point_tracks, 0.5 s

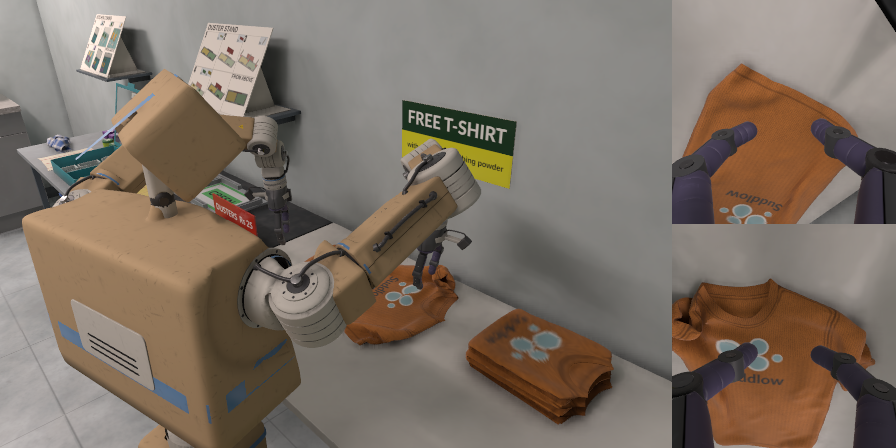R 208 120 1197, 0 83 56, -57 46 -68, 45, tips 0 -31 146, 0 31 147. L -141 27 1423, 11 86 50, 8 -51 86, 46, tips 0 31 146, 0 -31 147. Base. Camera 1579, -5 -90 -44
0: (430.7, 232.4, 1.130)
1: (431.5, 267.9, 1.220)
2: (418.8, 282.8, 1.175)
3: (0.000, -0.031, 0.146)
4: (0.000, 0.031, 0.147)
10: (276.4, 194.0, 1.363)
11: (285.5, 226.9, 1.451)
12: (281.5, 239.4, 1.395)
13: (0.000, 0.031, 0.146)
14: (0.000, -0.031, 0.147)
base: (0.000, 0.000, 0.000)

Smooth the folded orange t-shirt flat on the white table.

0: (430.3, 236.8, 1.127)
1: (430.5, 274.4, 1.211)
2: (417.6, 288.4, 1.165)
3: (0.000, -0.032, 0.145)
10: (274.9, 197.6, 1.360)
11: (286.1, 232.0, 1.442)
12: (274.2, 243.4, 1.390)
14: (0.000, -0.031, 0.146)
base: (0.000, 0.000, 0.001)
